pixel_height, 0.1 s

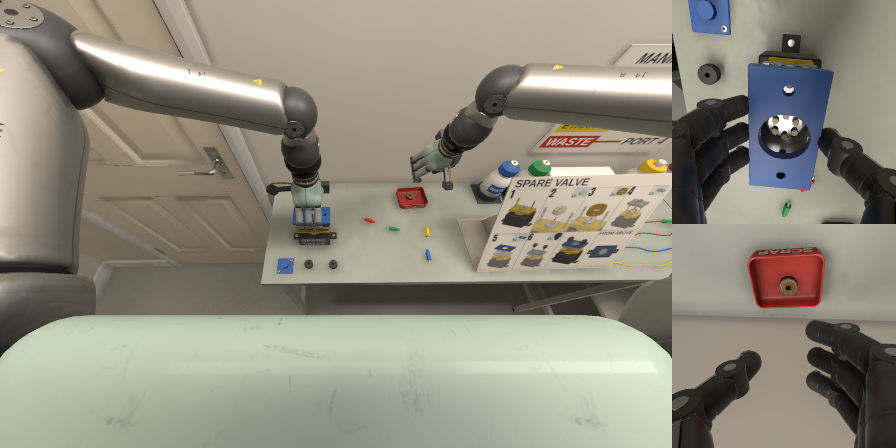R 275 510 475, 3 93 36, -99 6 -9, 35, tips 0 -27 145, 23 25 146, 0 26 147, -23 25 146. L -70 539 339, -1 100 -3, -1 3 100, 50, tips 0 35 144, 23 -33 147, 0 -33 147, -23 -33 146. Base. Head 0 60. Camera 678, 0 87 50, 100 0 0

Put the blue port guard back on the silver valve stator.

R426170169t500500500i500500500m500500500r500500500 L311214135500501500485t500487497i500508499m500508499r500507499 B500500500 E499499
